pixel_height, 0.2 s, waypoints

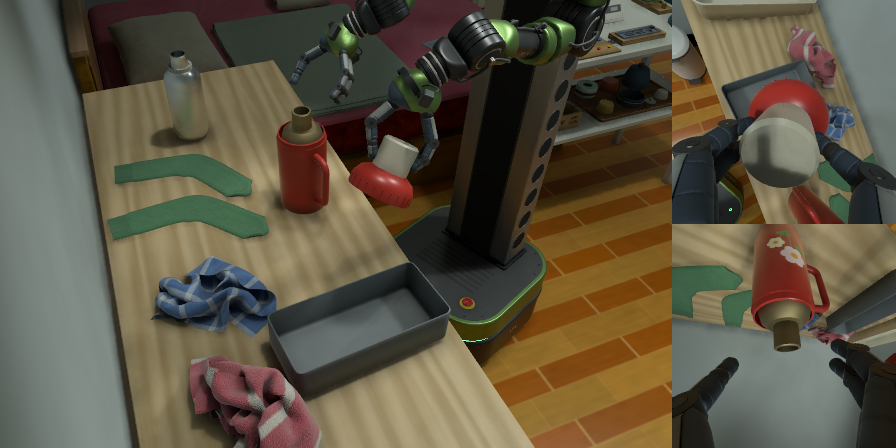R -42 671 1194, -46 64 -61, 80 0 -60, 100, tips 0 -59 145, 12 58 147, -12 57 147. L 104 622 862, -29 86 -42, -96 -27 9, 57, tips 0 37 145, 12 -37 146, -12 -36 146. Base. Camera 959, 0 67 74, 100 0 0

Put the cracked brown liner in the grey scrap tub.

R312091279500500500487t500510501i500492500m500493500 L393156337500500500485t500462488i500533489m500532490 B500500500
